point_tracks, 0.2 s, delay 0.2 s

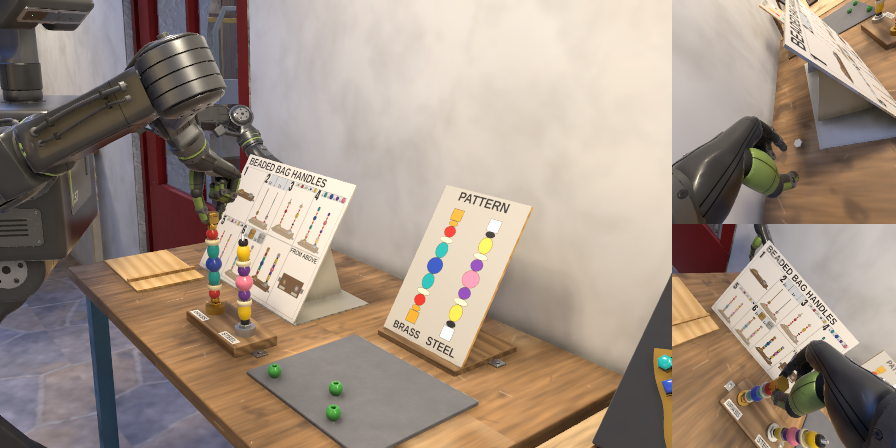R -234 -18 1236, -3 96 27, 58 -21 79, 8, tips 16 30 124, 15 62 125, 7 45 63, -10 43 56, -22 42 51. L -190 -72 1735, -5 98 21, -84 -15 51, 20, tips 15 -23 124, 15 -72 125, 6 -43 74, -10 -40 67, -22 -39 60. Base. Camera 547, 2 -96 -27
0: (209.7, 150.6, 1.204)
1: (205.8, 214.9, 1.225)
2: (216.7, 212.0, 1.248)
3: (0.016, 0.030, 0.124)
4: (0.015, 0.062, 0.125)
5: (0.007, 0.045, 0.063)
6: (-0.010, 0.043, 0.056)
7: (-0.022, 0.042, 0.051)
10: (264.8, 150.8, 1.711)
11: (257.4, 194.9, 1.746)
12: (269.3, 197.0, 1.725)
13: (0.015, -0.023, 0.124)
14: (0.015, -0.072, 0.125)
15: (0.006, -0.043, 0.074)
16: (-0.010, -0.040, 0.067)
17: (-0.022, -0.039, 0.060)
base: (0.000, 0.000, 0.000)

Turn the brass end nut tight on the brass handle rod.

0: (209.9, 150.5, 1.203)
1: (206.4, 213.5, 1.234)
2: (217.1, 213.3, 1.237)
3: (0.017, 0.045, 0.120)
4: (0.018, 0.048, 0.121)
6: (-0.010, 0.042, 0.057)
7: (-0.021, 0.041, 0.052)
10: (264.6, 150.6, 1.711)
11: (257.4, 194.8, 1.746)
12: (269.0, 196.7, 1.726)
13: (0.015, -0.024, 0.124)
14: (0.015, -0.071, 0.125)
16: (-0.010, -0.041, 0.066)
17: (-0.021, -0.040, 0.060)
